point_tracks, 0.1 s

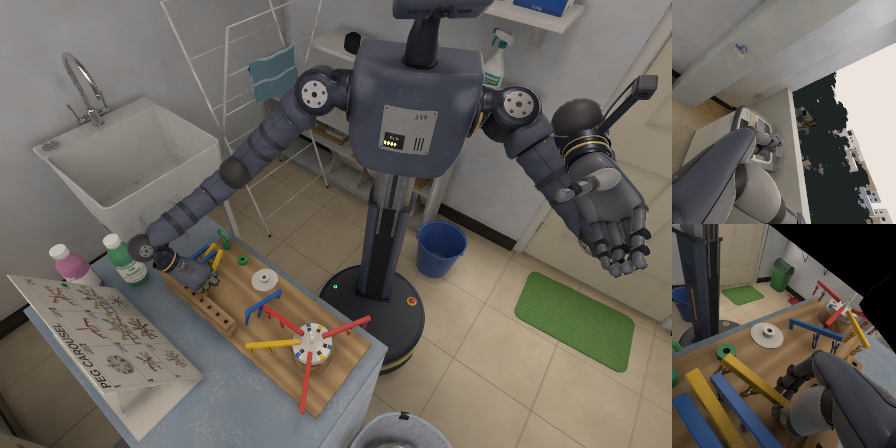R -382 165 1091, 2 46 89, 96 25 -15, 7, tips 15 37 124, 24 58 126, 7 58 125, -10 40 63, -21 40 57. L 332 5 462, -68 52 -51, -67 -72 16, 96, tips 15 12 123, 21 -106 124, 4 -106 125, -13 -107 122, -28 -104 102. Base. Camera 1003, 2 -65 -76
0: (192.6, 263.6, 0.985)
1: (203.3, 277.1, 1.093)
2: (211.3, 279.5, 1.089)
3: (0.015, 0.037, 0.124)
4: (0.024, 0.058, 0.126)
5: (0.007, 0.058, 0.125)
6: (-0.010, 0.040, 0.063)
7: (-0.021, 0.040, 0.057)
10: (623.9, 182.7, 0.523)
11: (562.3, 194.2, 0.471)
12: (634.5, 260.6, 0.452)
13: (0.015, 0.012, 0.123)
14: (0.021, -0.106, 0.124)
15: (0.004, -0.106, 0.125)
16: (-0.013, -0.107, 0.122)
17: (-0.028, -0.104, 0.102)
base: (0.000, 0.000, 0.000)

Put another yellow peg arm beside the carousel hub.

0: (191.1, 259.6, 0.972)
1: (202.9, 274.3, 1.079)
2: (209.1, 276.2, 1.076)
3: (0.018, 0.059, 0.115)
4: (0.022, 0.047, 0.121)
5: (0.006, 0.047, 0.120)
6: (-0.010, 0.040, 0.060)
7: (-0.020, 0.040, 0.055)
10: (624.0, 182.5, 0.524)
11: (562.5, 193.9, 0.471)
12: (634.7, 260.4, 0.453)
